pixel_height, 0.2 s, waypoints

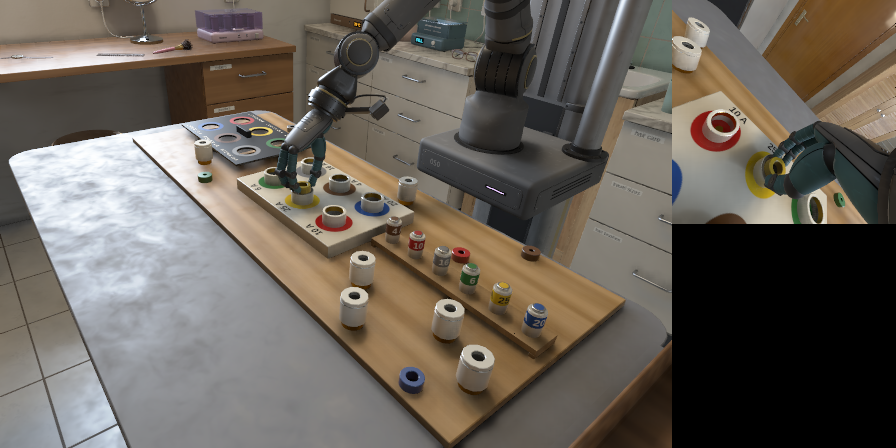R -39 342 693, 0 100 0, -80 0 -60, 20, tips 13 23 105, 20 55 105, 6 56 105. Base. Camera 408, 2 52 86, 100 -4 0

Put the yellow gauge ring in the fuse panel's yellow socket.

R302182066500500500502t500499500i500501500m500501500 B500500500
